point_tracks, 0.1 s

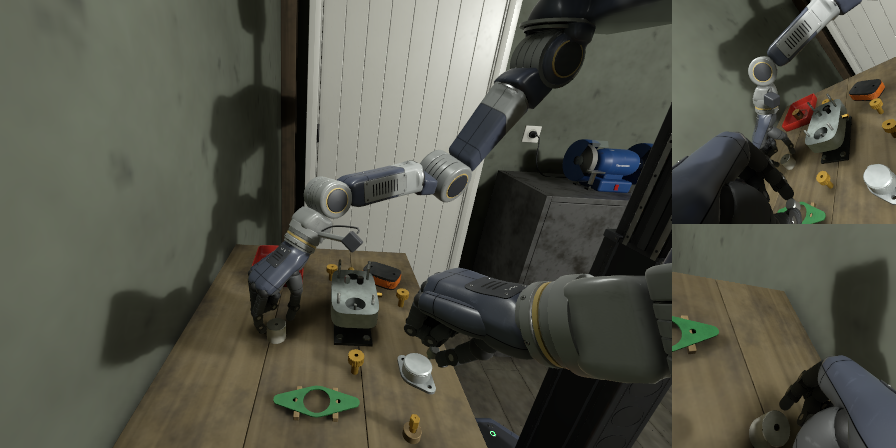R -105 171 581, -7 92 40, -76 21 -61, 25, tips 15 19 125, 15 75 126, 6 43 74, -10 40 66, -22 39 59. L 111 134 360, -22 76 61, 49 63 -61, 1, tips 14 -35 124, 16 -58 125, 7 -44 70, -10 -41 62, -22 -40 57. Base. Camera 430, 6 -92 -39
0: (275.2, 260.2, 0.534)
1: (286.5, 314.3, 0.595)
2: (264.2, 324.3, 0.568)
3: (0.015, 0.019, 0.125)
4: (0.015, 0.075, 0.126)
5: (0.006, 0.043, 0.074)
6: (-0.010, 0.040, 0.066)
7: (-0.022, 0.039, 0.059)
10: (492.6, 271.6, 0.287)
11: (442.9, 353.3, 0.353)
12: (429.8, 336.8, 0.366)
13: (0.014, -0.035, 0.124)
14: (0.016, -0.058, 0.125)
15: (0.007, -0.044, 0.070)
16: (-0.010, -0.041, 0.062)
17: (-0.022, -0.040, 0.057)
base: (0.000, 0.000, 0.000)

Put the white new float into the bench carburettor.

0: (275.2, 262.5, 0.536)
1: (286.4, 316.2, 0.597)
2: (264.3, 326.2, 0.569)
4: (0.015, 0.074, 0.125)
5: (0.006, 0.044, 0.074)
7: (-0.021, 0.039, 0.059)
10: (492.6, 271.6, 0.287)
11: (442.5, 352.8, 0.354)
12: (430.1, 337.1, 0.366)
13: (0.015, -0.038, 0.123)
14: (0.016, -0.056, 0.125)
17: (-0.021, -0.040, 0.057)
